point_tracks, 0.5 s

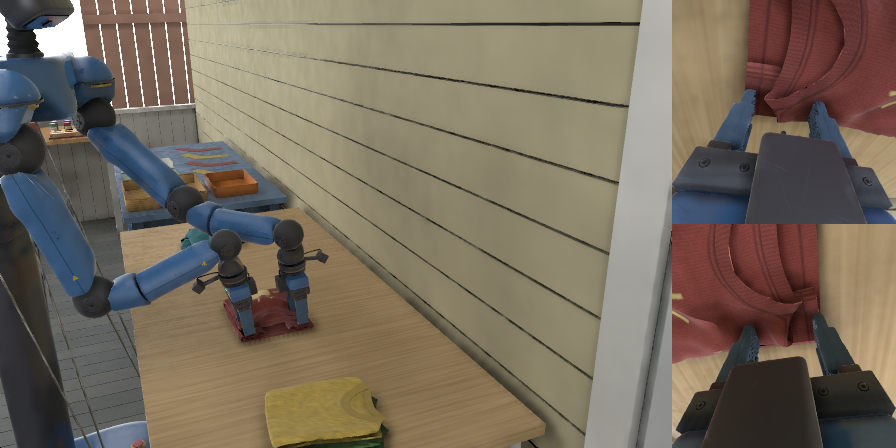R -228 249 1507, 15 89 43, 38 35 -86, 62. L -98 229 1553, 8 91 41, -38 -35 86, 62. Base. Camera 753, -3 -94 -33
0: (234.3, 281.2, 1.455)
1: (240.7, 313.9, 1.542)
2: (248.8, 329.9, 1.471)
10: (292.2, 270.5, 1.504)
11: (292.3, 303.8, 1.588)
12: (302.4, 318.7, 1.518)
base: (0.000, 0.000, 0.000)

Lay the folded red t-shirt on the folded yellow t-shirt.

0: (234.3, 282.2, 1.457)
1: (240.8, 314.8, 1.543)
2: (248.9, 330.9, 1.473)
10: (292.7, 271.4, 1.505)
11: (292.6, 304.5, 1.589)
12: (302.7, 319.6, 1.519)
